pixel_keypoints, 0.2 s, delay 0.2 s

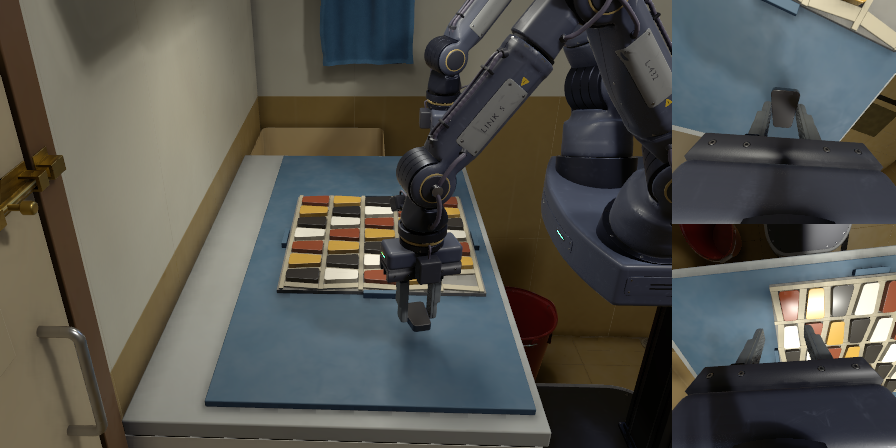R 219 -136 1350, 1 88 48, -5 48 -88, 56. L 124 133 964, 1 88 47, 98 -10 18, 35. Base. Camera 650, -2 -88 -48

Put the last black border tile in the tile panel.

R596283538591351540594373534 L607488571614592549590578584
